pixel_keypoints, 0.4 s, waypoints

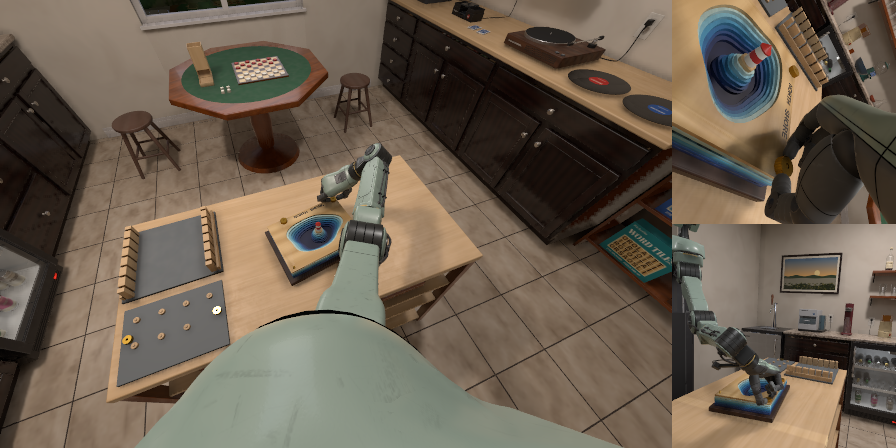R -13 -96 982, -13 30 94, -96 19 -20, 10, tips 22 34 129, 24 75 130, 8 53 87, -13 48 78. Base. Camera 796, 0 -59 -81

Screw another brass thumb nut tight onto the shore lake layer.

R497443497498462497494462503t501505498i501495498m500500494r500500496 B500500500
